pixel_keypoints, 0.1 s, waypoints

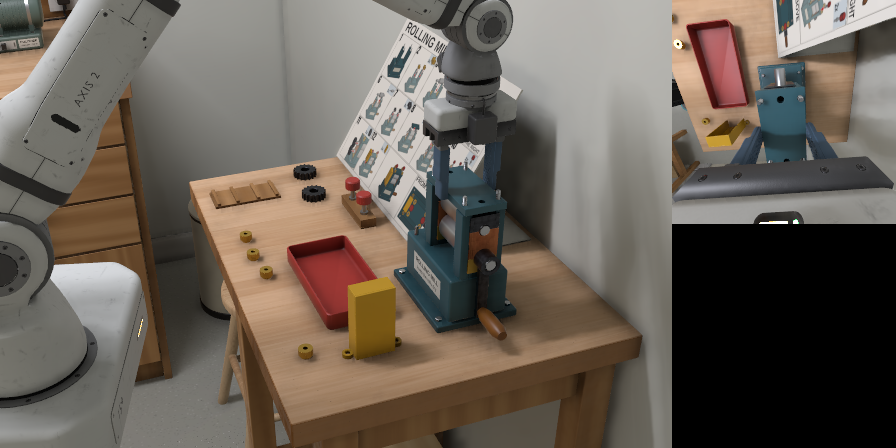R 174 -53 1117, 2 87 49, 95 -18 27, 60. Base. Camera 1551, -3 -87 -49

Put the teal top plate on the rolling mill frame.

R632314500598448500656432502 B501500500
